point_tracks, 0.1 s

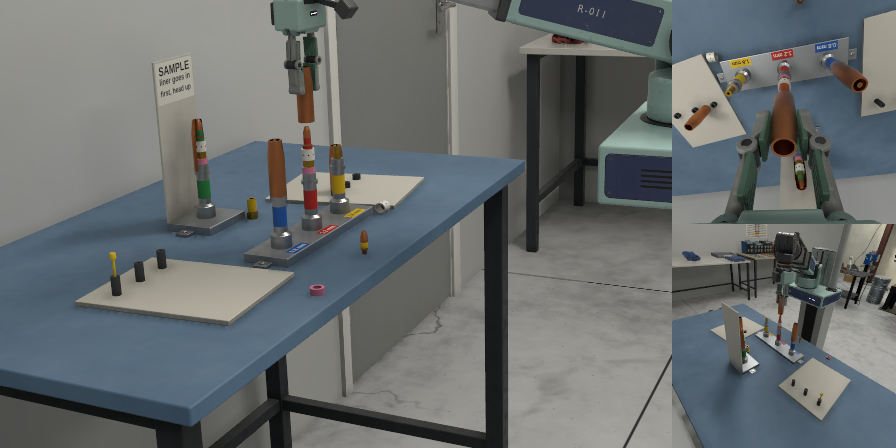R -51 -223 1729, 5 95 29, -57 27 -77, 26. Camera 1388, -5 -95 -29
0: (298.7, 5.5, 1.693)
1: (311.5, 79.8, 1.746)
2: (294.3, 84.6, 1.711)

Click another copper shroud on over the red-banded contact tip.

0: (299.0, 10.7, 1.696)
1: (307.2, 86.1, 1.739)
2: (299.3, 88.3, 1.723)
